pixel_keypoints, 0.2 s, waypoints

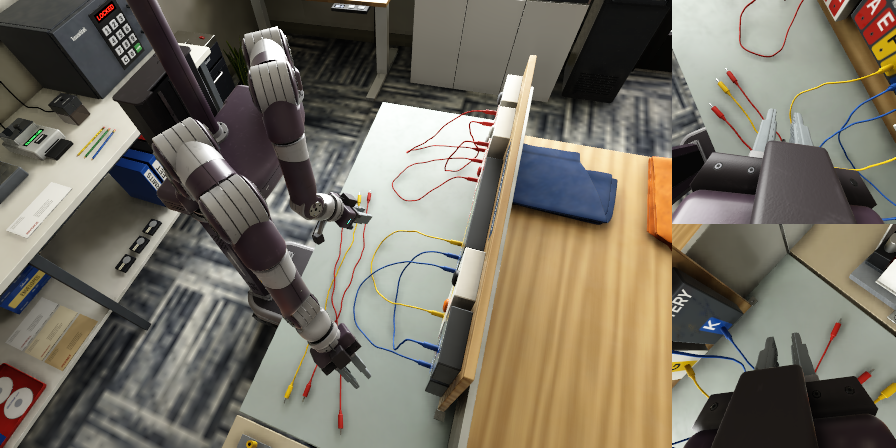R 52 340 851, 56 75 35, -78 62 -10, 23. L 75 -25 1066, 65 11 76, 55 63 -56, 23. Base. Camera 1031, -12 -54 -84

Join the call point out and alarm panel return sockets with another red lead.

R491674504525724499510739500 L497478508527487515516475513 B500500500
